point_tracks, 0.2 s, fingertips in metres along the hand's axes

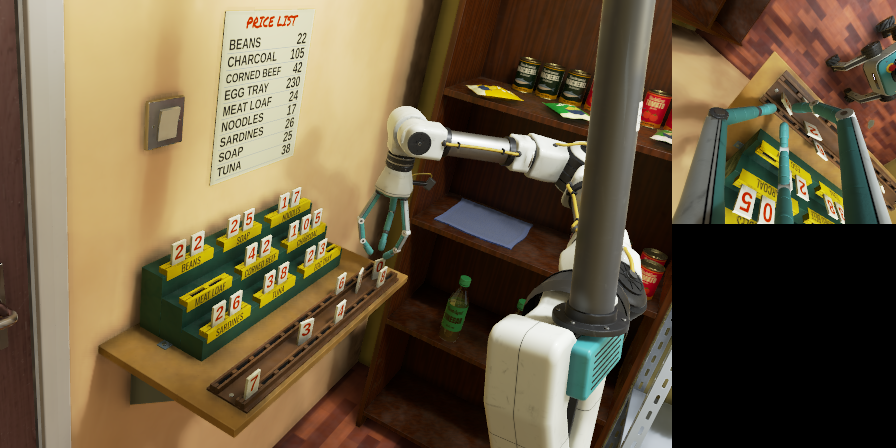R 99 59 1402, -17 89 42, -28 36 -89, 28, tips 0 -20 199, 18 10 200, -18 10 199. Base. Camera 711, 17 -89 -43
0: (389.6, 201.2, 1.351)
1: (380.8, 244.9, 1.423)
2: (376.1, 253.4, 1.381)
3 thumb: (0.000, -0.020, 0.199)
4 index: (0.018, 0.010, 0.200)
5 middle: (-0.018, 0.010, 0.199)
base: (0.000, 0.000, 0.000)

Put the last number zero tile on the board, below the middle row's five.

0: (390.4, 203.9, 1.354)
1: (381.9, 247.4, 1.426)
2: (377.1, 255.9, 1.384)
